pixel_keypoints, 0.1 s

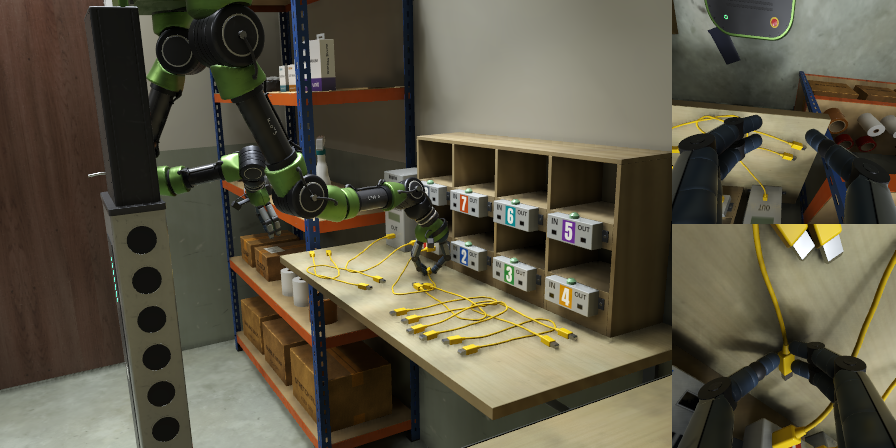R 262 125 1662, 2 91 41, -100 -2 9, 10, tips 0 -13 144, 12 14 146, -12 14 145. L -197 19 1785, 29 90 33, -42 -19 89, 46, tips 0 32 145, 12 -32 146, -12 -31 146. Base. Camera 1402, -5 -97 -23

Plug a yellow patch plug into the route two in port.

R594508500600566500584566501t500490502i500509501m500509502 L421453500430504502439511498t500501500m500500500 B500500500
